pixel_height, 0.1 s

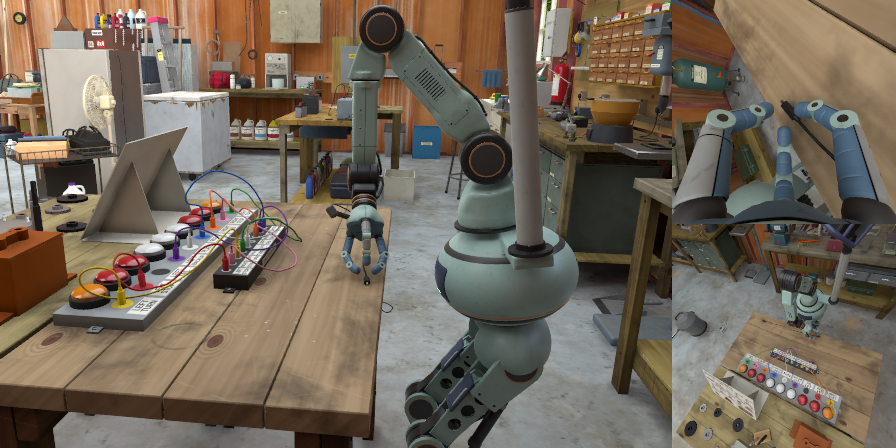R 73 429 1193, 1 64 -77, 1 77 64, 28, tips 0 -22 146, 19 11 146, -19 11 147. Base. Camera 464, 0 27 96, 100 -1 0

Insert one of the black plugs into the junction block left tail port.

R365270024500500500500t500500500i500500500m500500500
